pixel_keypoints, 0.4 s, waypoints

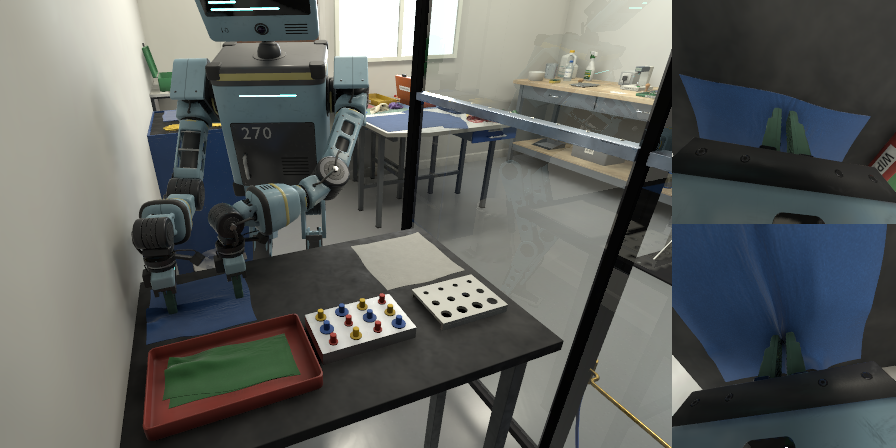R -407 206 975, 1 89 45, 35 42 -84, 8. L -256 177 1027, 3 89 46, 35 42 -84, 9. Base. Camera 629, -2 -89 -45

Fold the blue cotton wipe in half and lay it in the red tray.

R327563503337620500337627506 L396544501403605504401597498 B500500500
